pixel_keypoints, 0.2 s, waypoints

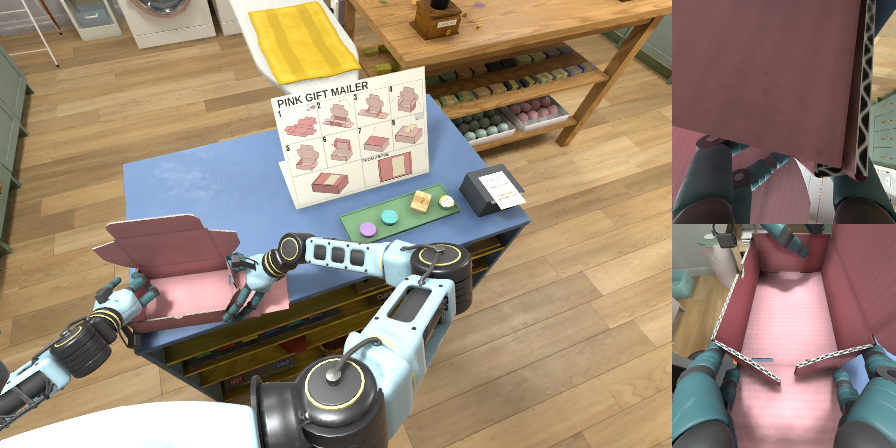R -242 157 852, -75 48 45, -20 -82 54, 112, tips 18 -68 130, 19 83 121, -19 64 132, -19 -60 134. L -449 133 823, -7 -38 92, -95 31 6, 20, tips 18 21 133, 19 -14 126, -19 -1 127, -19 44 132. Base. Camera 1627, 2 -56 -83

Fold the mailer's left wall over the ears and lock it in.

R431566505398638505396562504t500504501i500496502m500500500r500494498 L279634514299592513312585514t500496500i500500500m500505499r500500500 B500500500
